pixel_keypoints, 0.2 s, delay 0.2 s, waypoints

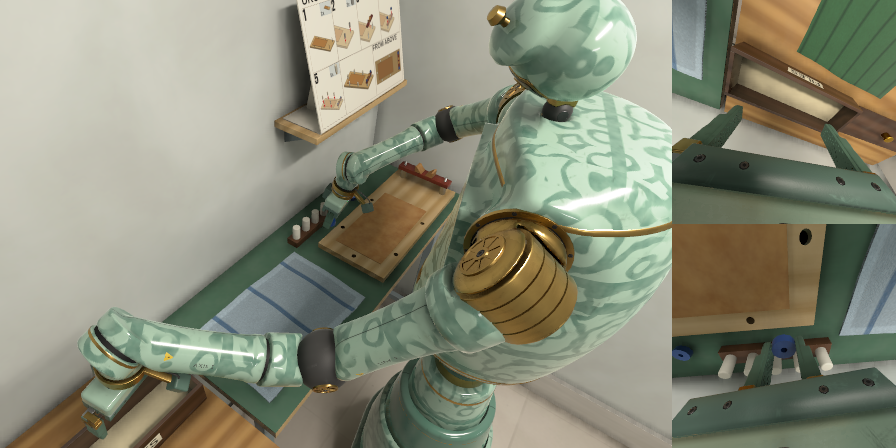R -16 -11 1221, -29 63 72, -44 59 -68, 30. L -345 287 701, -29 64 71, -38 61 -70, 110. Base. Camera 882, 6 -74 -67

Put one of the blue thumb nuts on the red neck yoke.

R529420539517460528515465545 L287713499262812499319707499 B500500500
